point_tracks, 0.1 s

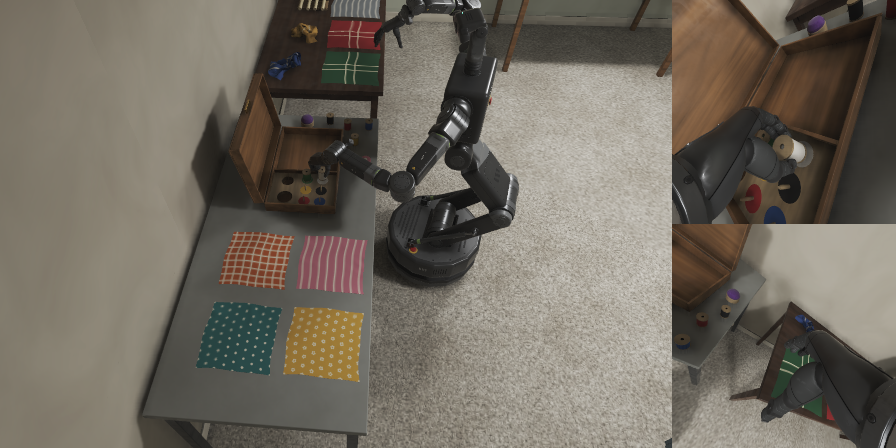R 250 -851 2219, 1 63 78, -99 -12 12, 96, tips 15 -12 123, 21 106 124, 4 106 125, -13 107 122, -28 104 102. L -62 -226 2037, 2 62 78, 71 55 -45, 28, tips 14 -24 124, 24 -68 125, 6 -66 125, -10 -43 56, -22 -42 51. Base. Camera 2336, -2 -62 -78
0: (389.5, 19.5, 2.125)
1: (399.8, 44.9, 2.212)
2: (375.4, 43.0, 2.226)
3: (0.015, -0.012, 0.123)
4: (0.021, 0.106, 0.124)
5: (0.004, 0.106, 0.125)
6: (-0.013, 0.107, 0.122)
7: (-0.028, 0.104, 0.102)
10: (319.7, 150.6, 1.943)
11: (324.7, 173.8, 2.026)
12: (317.0, 168.4, 2.048)
13: (0.014, -0.024, 0.124)
14: (0.024, -0.068, 0.125)
15: (0.006, -0.066, 0.125)
16: (-0.010, -0.043, 0.056)
17: (-0.022, -0.042, 0.051)
base: (0.000, 0.000, 0.000)

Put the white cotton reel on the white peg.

0: (389.5, 19.5, 2.125)
1: (399.8, 44.9, 2.212)
2: (375.4, 42.9, 2.226)
10: (319.7, 151.7, 1.948)
11: (323.5, 173.9, 2.034)
12: (318.2, 170.2, 2.049)
13: (0.017, -0.048, 0.117)
14: (0.022, -0.056, 0.122)
15: (0.005, -0.055, 0.120)
16: (-0.010, -0.043, 0.055)
17: (-0.021, -0.041, 0.052)
